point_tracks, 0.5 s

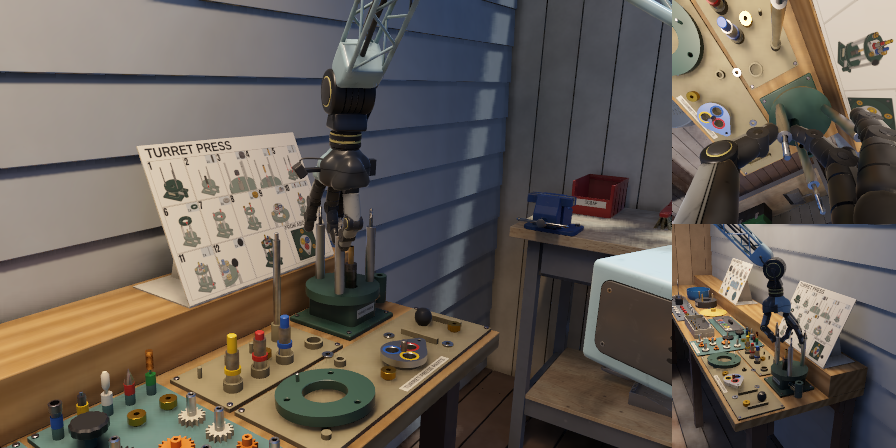R 8 24 1144, -5 95 31, -39 -31 87, 12, tips 0 -19 175, 30 95 176, 0 16 178, -30 95 176. Camera 488, 2 -97 -24
0: (342.4, 175.5, 1.106)
1: (342.5, 238.0, 1.130)
2: (336.1, 232.7, 1.158)
3: (0.000, -0.019, 0.175)
4: (0.030, 0.095, 0.176)
5: (0.000, 0.016, 0.178)
6: (-0.030, 0.095, 0.176)

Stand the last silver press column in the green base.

0: (342.7, 177.2, 1.106)
1: (343.0, 239.9, 1.129)
2: (336.0, 234.0, 1.159)
3: (0.000, -0.021, 0.175)
4: (0.030, 0.094, 0.177)
5: (0.000, 0.018, 0.178)
